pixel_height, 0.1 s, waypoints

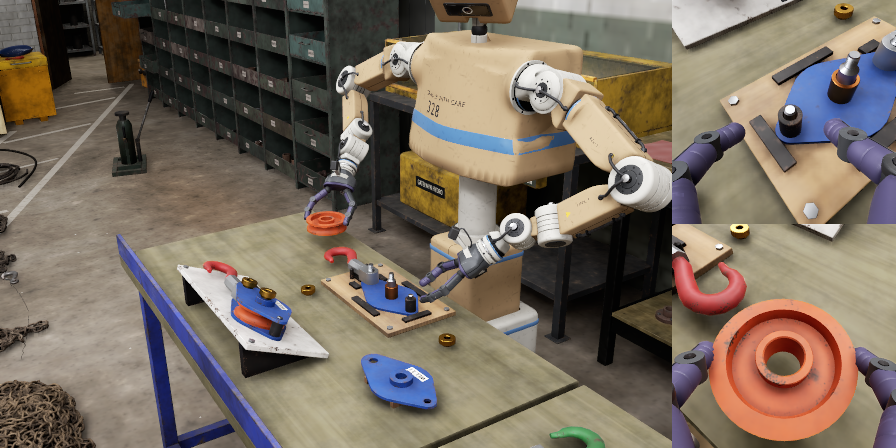R -54 729 1851, -35 61 -71, -90 0 44, 102, tips 0 -59 147, 0 59 147. L 166 734 1417, -81 58 7, 9 1 100, 60, tips 0 39 146, 0 -38 146. Base. Camera 807, -1 37 93, 100 4 0

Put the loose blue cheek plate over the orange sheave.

R338216112499488500486t500537497i500445490 L425307076501486500501t500501500i500499500 B500501501
